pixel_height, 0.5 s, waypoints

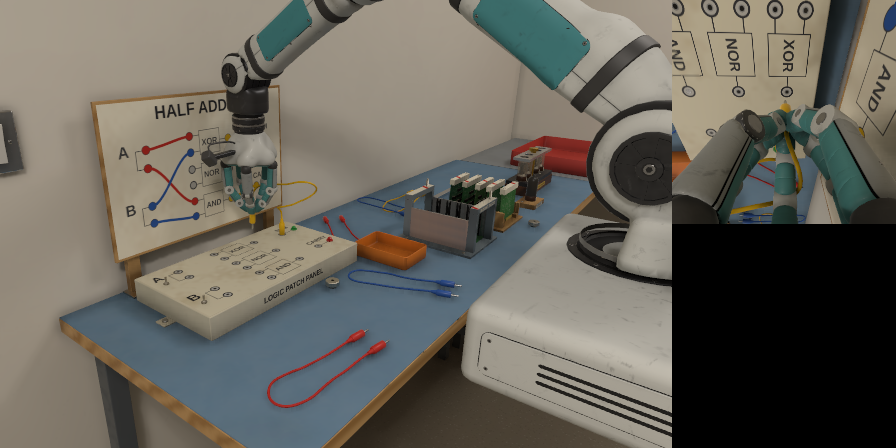R -160 316 942, -1 100 6, 0 -6 100, 6, tips 0 -5 147, 8 1 144, 7 12 149, -7 12 150, -8 1 145. Base. Camera 440, 0 35 94, 100 -1 0

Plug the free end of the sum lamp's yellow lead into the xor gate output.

R252207118500491501494t500508495i484502489m499495498r502494497l514502490 B500500500
